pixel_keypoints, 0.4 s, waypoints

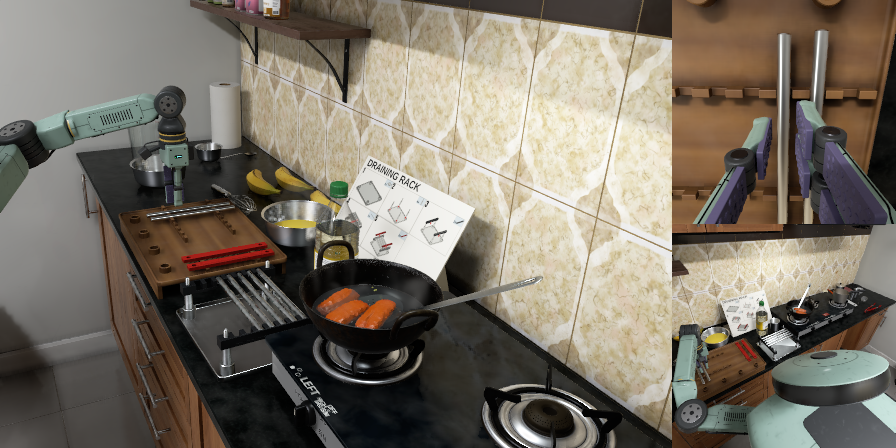R -407 -68 1638, -4 92 39, -48 -36 80, 18. Base. Camera 699, 4 -92 -39

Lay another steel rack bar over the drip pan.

R355411520359481520355472519 B500500500
